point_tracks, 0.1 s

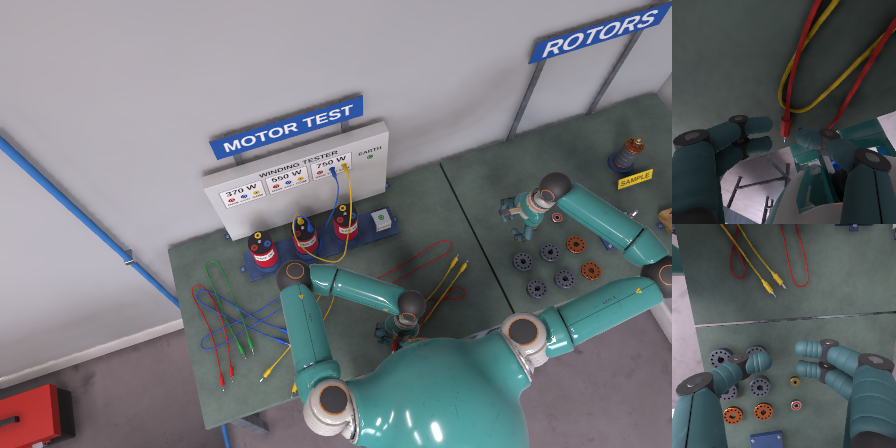R 479 5 1471, -17 39 90, -31 -89 33, 22, tips 0 -20 129, 12 19 130, -12 19 131. L 168 338 1520, -9 58 81, 96 26 -9, 22, tips 0 20 129, 12 -19 130, -12 -19 130. Base. Camera 1548, -5 -43 -90
0: (530.3, 206.6, 1.362)
1: (511.9, 231.7, 1.464)
2: (505.5, 218.1, 1.478)
3: (0.000, -0.020, 0.129)
4: (0.012, 0.019, 0.130)
5: (-0.012, 0.019, 0.131)
10: (401.8, 323.6, 1.423)
11: (401.1, 343.7, 1.518)
12: (386.7, 339.5, 1.522)
13: (0.000, 0.020, 0.129)
14: (0.012, -0.019, 0.130)
15: (-0.012, -0.019, 0.130)
base: (0.000, 0.000, 0.000)

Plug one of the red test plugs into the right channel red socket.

5: (-0.012, 0.019, 0.130)
10: (401.6, 324.4, 1.436)
11: (400.9, 344.3, 1.531)
12: (386.6, 340.0, 1.535)
13: (0.000, 0.021, 0.129)
14: (0.012, -0.020, 0.130)
15: (-0.012, -0.020, 0.130)
